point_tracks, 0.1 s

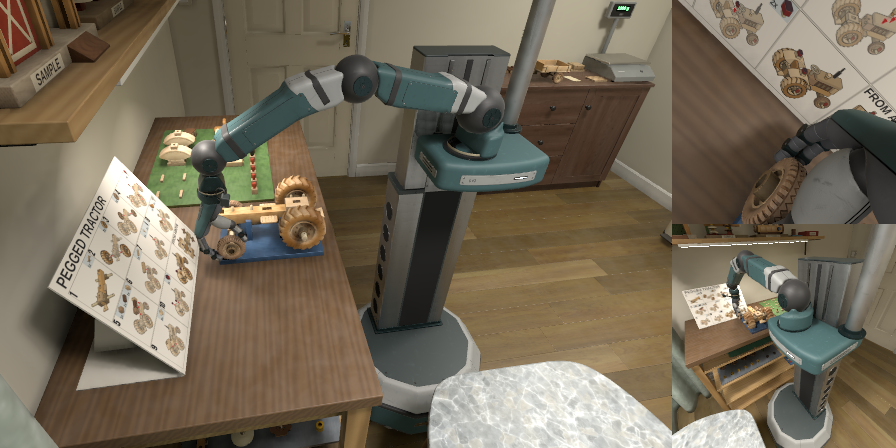R -261 54 1015, 50 62 60, -84 52 17, 63, tips 15 8 125, 25 86 126, 7 86 125. Base. Camera 1560, 4 -80 -59
0: (195.1, 214.1, 0.943)
1: (242.9, 236.4, 1.008)
2: (216.2, 253.5, 1.022)
3: (0.015, 0.008, 0.125)
4: (0.025, 0.086, 0.126)
5: (0.007, 0.086, 0.125)
base: (0.000, 0.000, 0.000)

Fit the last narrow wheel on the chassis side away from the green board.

0: (194.6, 213.7, 0.945)
1: (240.2, 237.2, 1.011)
2: (218.5, 251.3, 1.023)
3: (0.015, 0.024, 0.124)
4: (0.024, 0.078, 0.126)
5: (0.006, 0.077, 0.124)
